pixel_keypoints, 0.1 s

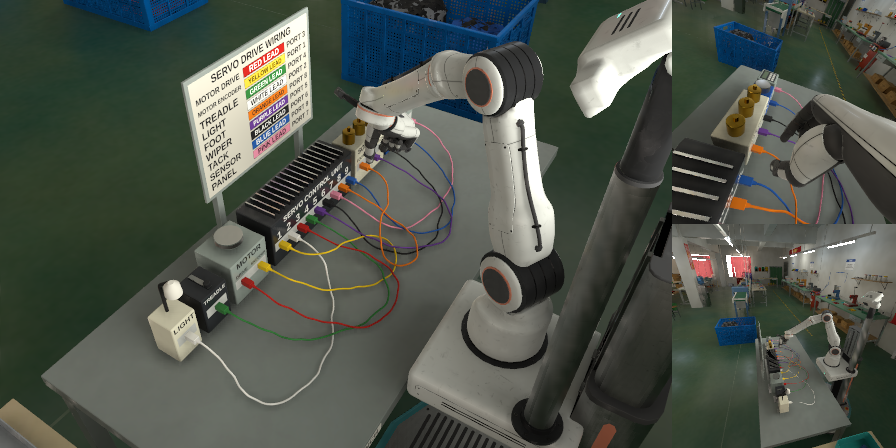R 111 -193 1620, -21 58 79, 66 -51 55, 24, tips 20 36 176, 22 98 178, 9 63 96, -14 58 88, -31 56 79. Base. Camera 1095, -1 -74 -67

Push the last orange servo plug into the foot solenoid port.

R563340468544397468556384472t501498500i500500500m500497506r500500504l500500502 B500500500
